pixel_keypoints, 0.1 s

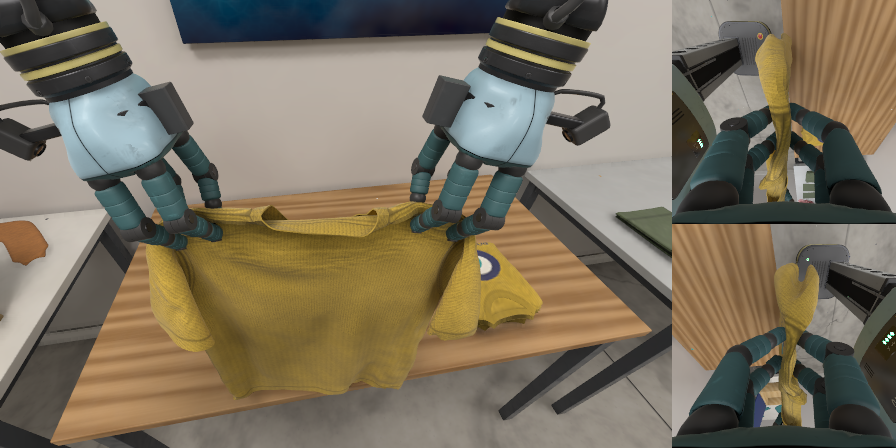R 100 -6 294, -21 74 64, 6 66 -75, 0, tips 18 -3 132, 19 11 132, -19 6 132, -19 -8 132. L -136 3 285, 21 73 65, -6 -66 75, 0, tips 19 8 131, 19 -8 133, -19 -7 132, -19 8 132. Base. Head -3 42. Camera 685, 0 -74 -67

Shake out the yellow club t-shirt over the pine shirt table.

R687330400604508432612531428t500528481i500459469m500462469r500540468 L247344393353522428346546424t500472482i500541467m500538470r500461469
